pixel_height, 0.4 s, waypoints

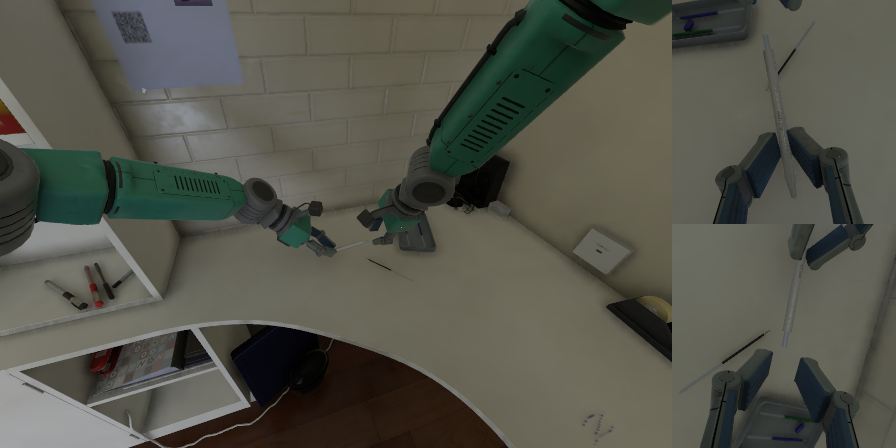R 95 383 438, -26 89 38, -21 -43 88, 23. L -14 436 442, 72 69 7, 9 0 -100, 9. Base. Camera 499, 0 63 78, 100 0 0

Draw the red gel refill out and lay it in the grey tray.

R373235108500500500500 L330248063500500500491 B500499500
